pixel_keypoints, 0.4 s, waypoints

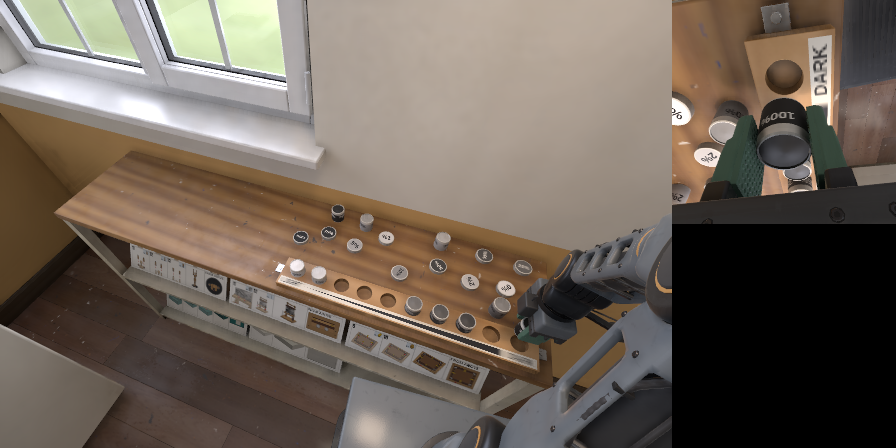R 385 204 642, -1 64 77, -30 73 -61, 35. Base. Camera 718, 0 -64 -77

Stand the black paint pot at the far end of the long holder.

R730616497697642492697672503 B500500500
